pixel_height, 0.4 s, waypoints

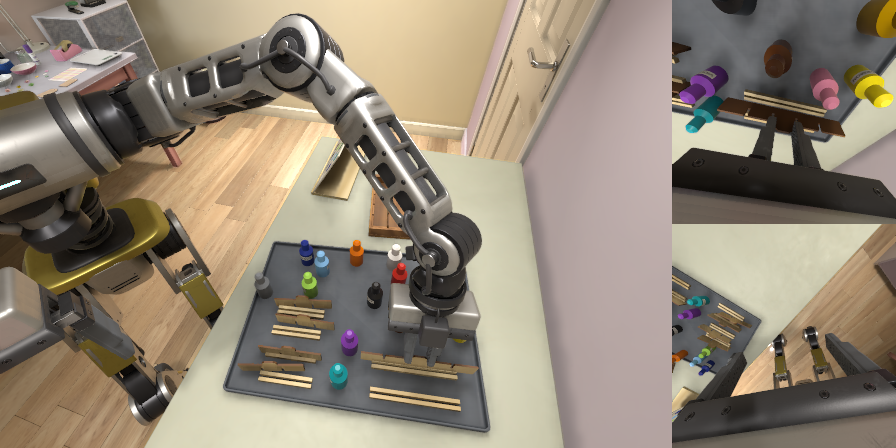R -268 293 69, 0 100 0, -79 0 -62, 110. L 109 489 156, -4 96 -29, 99 0 -14, 23. Base. Camera 560, -3 75 66, 100 4 0

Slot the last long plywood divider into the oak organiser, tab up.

R049387267 L425321139502511499477 B500500500
